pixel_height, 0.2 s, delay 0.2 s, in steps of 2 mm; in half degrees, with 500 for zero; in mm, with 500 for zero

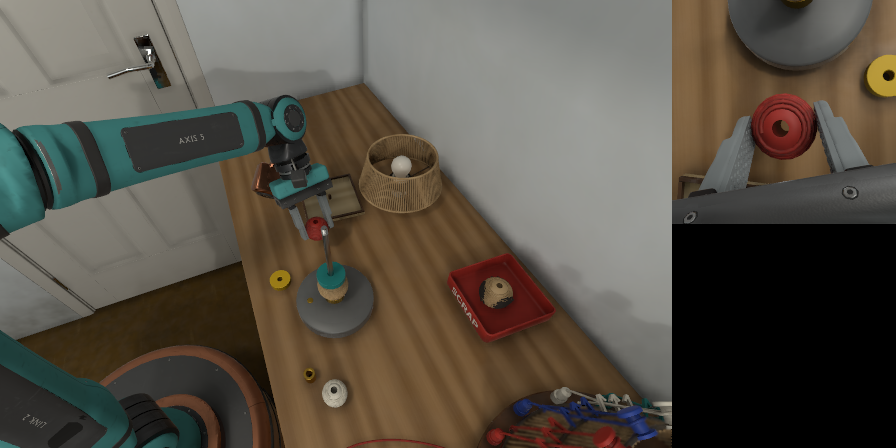R -82 561 471, 23 89 -40, -87 0 -49, 49. Camera 1441, -6 76 65, 100 7 0

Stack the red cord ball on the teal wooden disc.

R312201493500500500495
